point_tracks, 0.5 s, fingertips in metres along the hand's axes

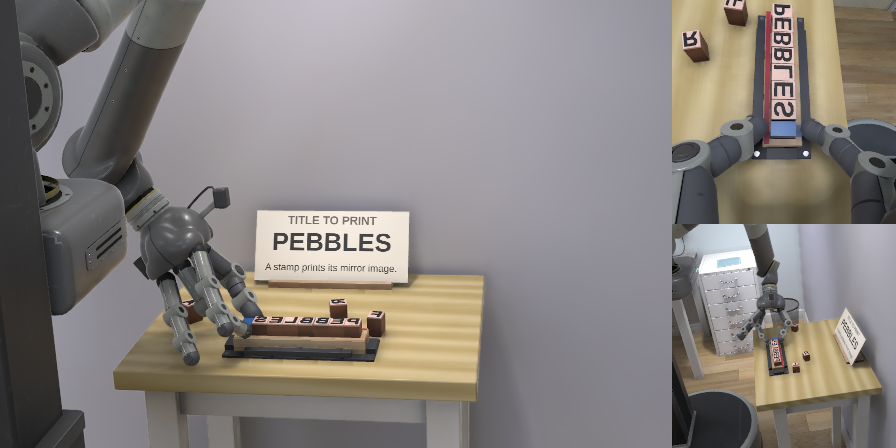R -125 124 1497, 66 75 6, -20 25 -95, 32, tips 0 -29 176, 30 126 155, 0 27 178, -30 126 155. Camera 587, -3 -96 -29
0: (181.5, 248.8, 1.490)
1: (247.1, 309.3, 1.522)
2: (236.4, 322.2, 1.472)
3 thumb: (0.000, -0.029, 0.176)
4 index: (0.030, 0.126, 0.155)
5 middle: (0.000, 0.027, 0.178)
6 ring: (-0.030, 0.126, 0.155)

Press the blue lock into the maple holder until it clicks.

0: (179.8, 234.6, 1.482)
1: (245.5, 296.0, 1.514)
2: (234.6, 308.4, 1.464)
